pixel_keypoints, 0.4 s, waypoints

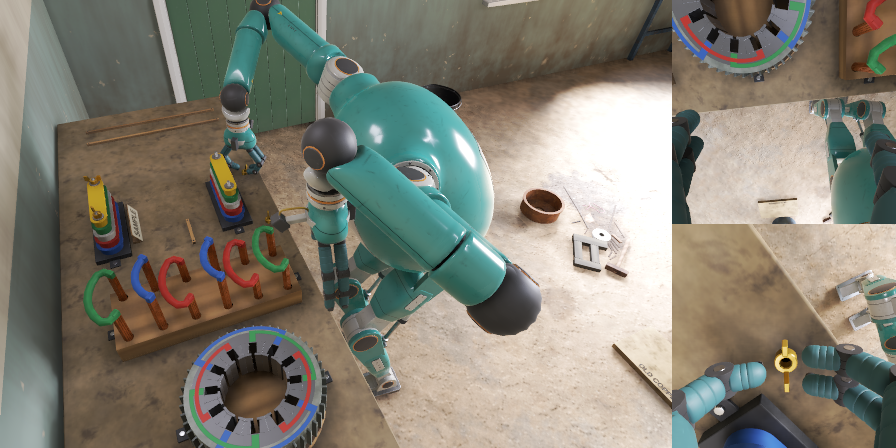R -270 -157 1341, -4 72 70, 98 17 -12, 25, tips 0 -22 130, 12 20 131, -12 21 131. L -17 67 753, -3 71 70, -25 -68 69, 126, tips 0 75 145, 12 -74 147, -12 -74 147. Base. Camera 846, 3 -71 -70

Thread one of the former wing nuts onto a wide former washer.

R404372507402422506414425507t500499500i500500500m500500500 L490480500 B500500500
